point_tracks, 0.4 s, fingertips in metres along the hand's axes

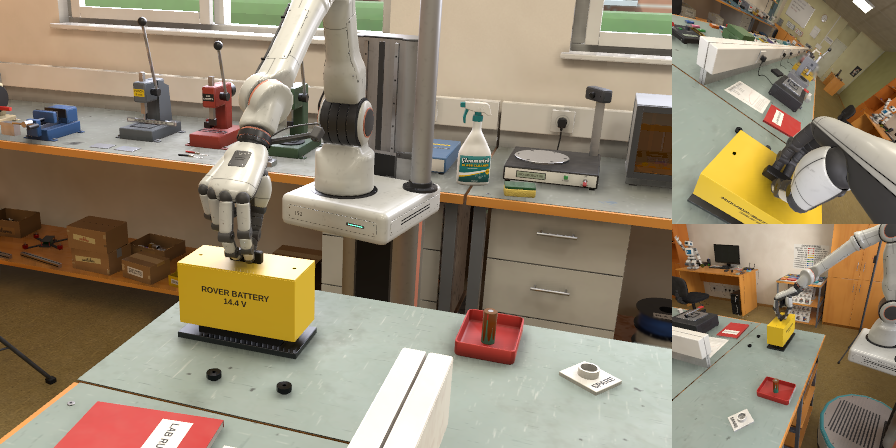R -165 47 1388, -2 96 29, -34 26 -90, 9, tips 22 51 176, 34 80 178, 9 81 178, -15 61 79, -31 60 72. Base. Camera 686, 2 -94 -33
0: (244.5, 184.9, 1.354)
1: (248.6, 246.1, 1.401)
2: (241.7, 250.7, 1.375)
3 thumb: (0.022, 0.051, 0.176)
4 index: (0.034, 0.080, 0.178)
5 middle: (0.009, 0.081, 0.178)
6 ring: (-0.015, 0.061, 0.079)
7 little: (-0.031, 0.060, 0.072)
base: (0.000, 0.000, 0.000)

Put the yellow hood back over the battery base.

0: (244.4, 188.4, 1.356)
1: (247.6, 250.1, 1.400)
2: (242.7, 253.3, 1.382)
3 thumb: (0.025, 0.070, 0.170)
4 index: (0.032, 0.070, 0.175)
5 middle: (0.009, 0.072, 0.174)
6 ring: (-0.015, 0.062, 0.079)
